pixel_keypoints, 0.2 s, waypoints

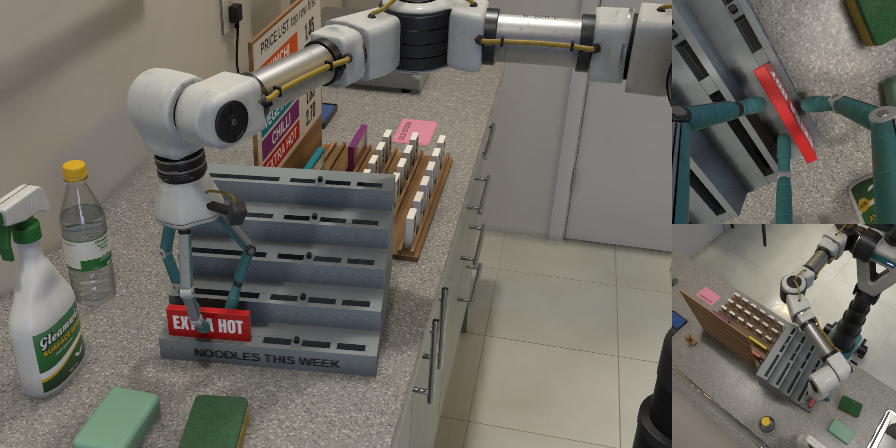R -167 115 1129, 8 87 50, -91 26 -31, 41, tips 0 -27 199, 23 13 200, -23 13 200. Base. Camera 728, 0 -87 -49

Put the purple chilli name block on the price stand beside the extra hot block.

R362460490397571491356591490t500500500i500500500m500500500 B500500500
